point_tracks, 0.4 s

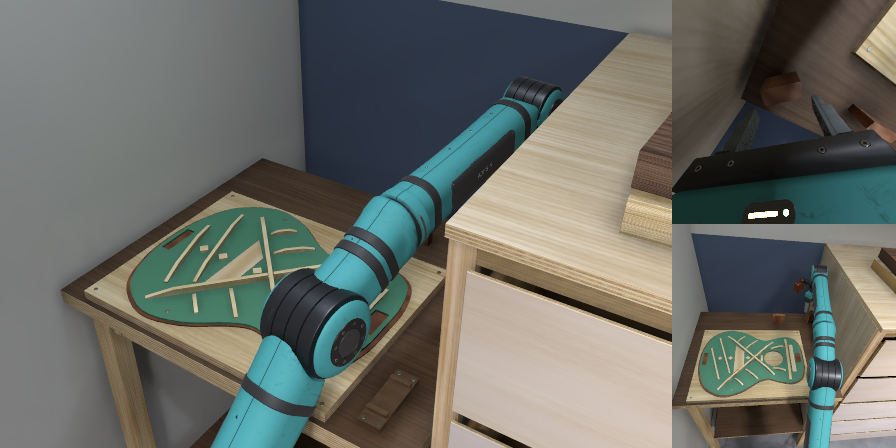R 331 -13 1346, 1 83 56, -99 9 -12, 74. Camera 822, -2 -83 -56
0: (522.7, 158.7, 1.279)
1: (538.3, 213.5, 1.351)
2: (489.6, 218.1, 1.340)

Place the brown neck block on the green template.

0: (520.9, 168.3, 1.291)
1: (536.5, 222.2, 1.363)
2: (488.2, 226.8, 1.352)
